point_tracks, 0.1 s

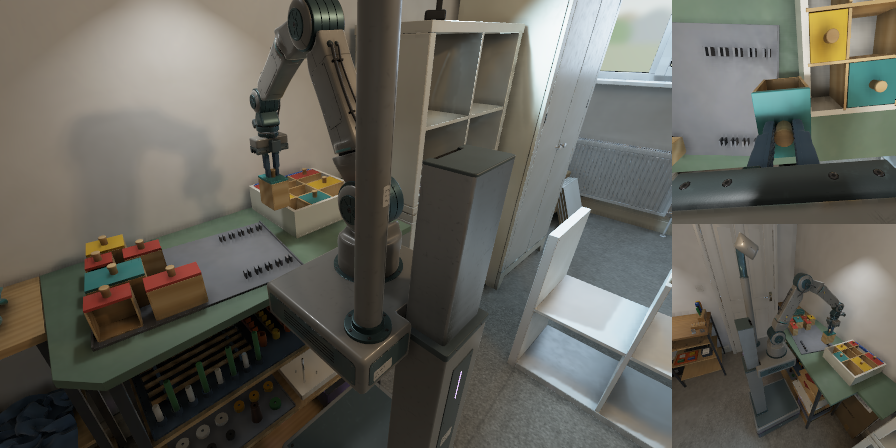R -208 -168 1097, 1 88 48, 77 -31 56, 19. Base. Camera 617, -2 -88 -48
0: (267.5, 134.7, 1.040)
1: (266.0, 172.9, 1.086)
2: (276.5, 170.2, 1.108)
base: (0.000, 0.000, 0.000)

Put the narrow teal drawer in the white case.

0: (281.3, 131.3, 1.075)
1: (281.7, 167.9, 1.126)
2: (286.8, 166.6, 1.138)
